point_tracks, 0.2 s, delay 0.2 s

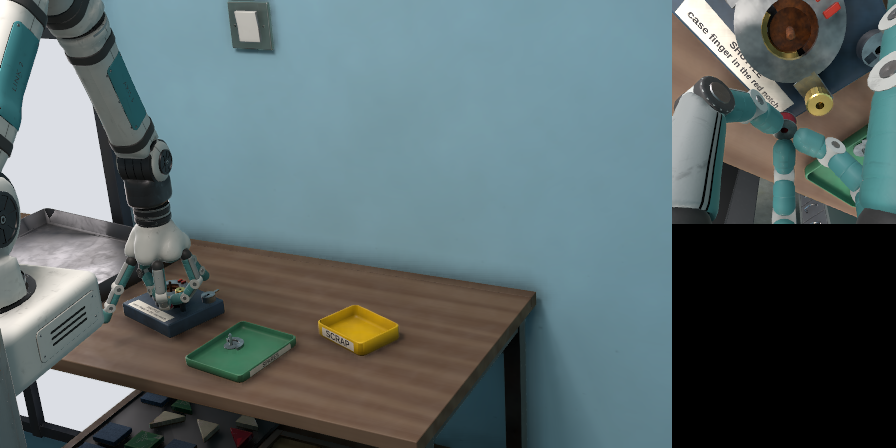R -282 132 1823, 8 92 39, 67 24 -71, 14, tips 0 -15 133, 100 -32 140, 9 12 133, -9 12 132, -98 -32 141. Camera 852, -8 -92 -38
0: (155.2, 236.1, 1.777)
1: (159.9, 299.1, 1.835)
2: (171.3, 305.0, 1.811)
3: (0.000, -0.015, 0.133)
4: (0.100, -0.032, 0.140)
5: (0.009, 0.012, 0.133)
6: (-0.009, 0.012, 0.132)
7: (-0.098, -0.032, 0.141)

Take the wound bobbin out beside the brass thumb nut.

0: (157.0, 248.6, 1.783)
1: (163.9, 312.3, 1.836)
2: (170.6, 315.8, 1.822)
3: (0.000, -0.008, 0.128)
5: (0.005, 0.007, 0.129)
6: (-0.006, 0.007, 0.128)
7: (-0.097, -0.031, 0.142)
